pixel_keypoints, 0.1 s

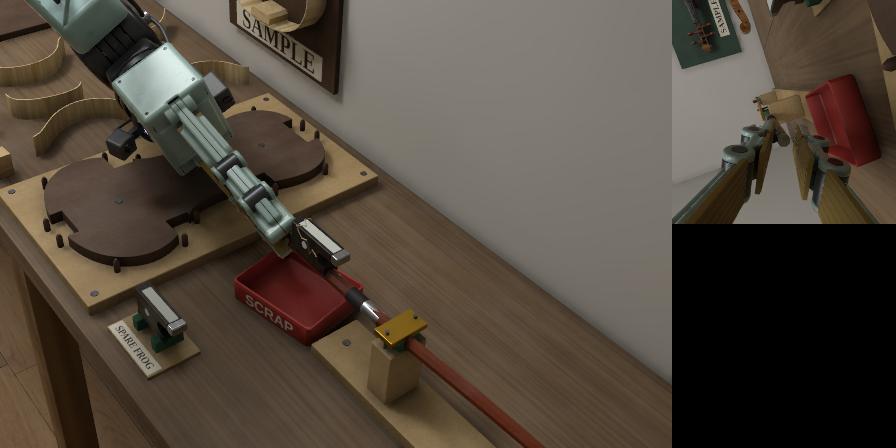R -61 2 903, 60 65 -46, 19 45 87, 24. Camera 657, 5 -77 -64

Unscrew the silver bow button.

R378395500438489506442513494
